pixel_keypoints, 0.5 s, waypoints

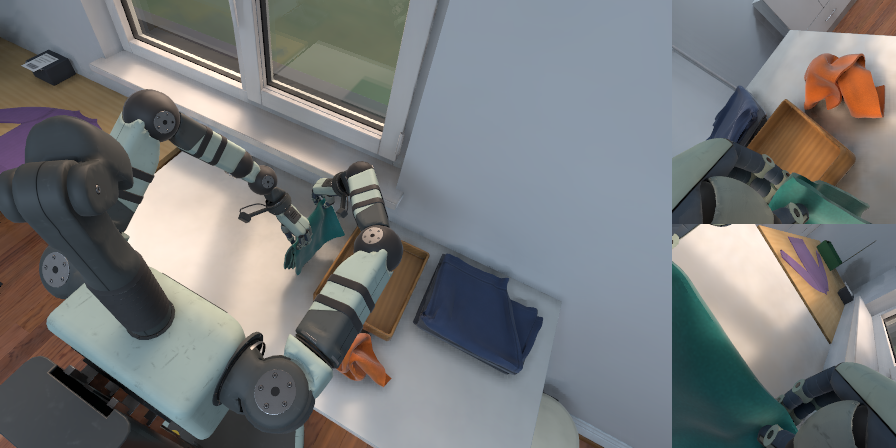R -35 -55 1114, -2 52 85, -87 -43 24, 3, tips 16 36 102, 19 52 106, 5 51 106, -10 45 103. L -110 50 1030, -8 59 80, -87 -43 24, 4, tips 14 -36 102, 18 -53 105, 3 -52 105, -10 -49 103. Base. Camera 1028, 7 -60 -80

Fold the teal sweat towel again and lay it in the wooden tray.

R486431501488472501485469499t504532477i497474487m499485493r500499500 L457486499455524498460528500t505466477i498524489m501513494r500502499 B529465501
